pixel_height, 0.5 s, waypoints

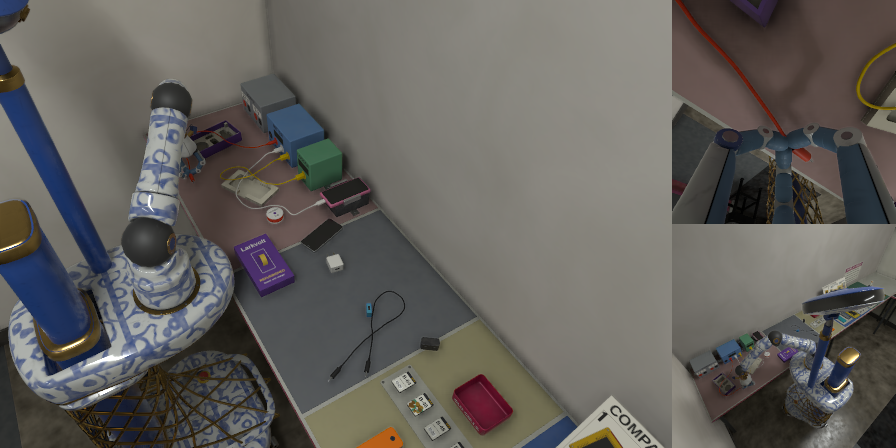R -481 1149 1303, 4 100 -6, 70 -7 -71, 0, tips 0 -3 131, 9 7 132, -8 4 131. Base. Camera 1180, 0 73 69, 100 0 0

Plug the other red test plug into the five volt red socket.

R187166056503493501503t500512490i484488485m516491486
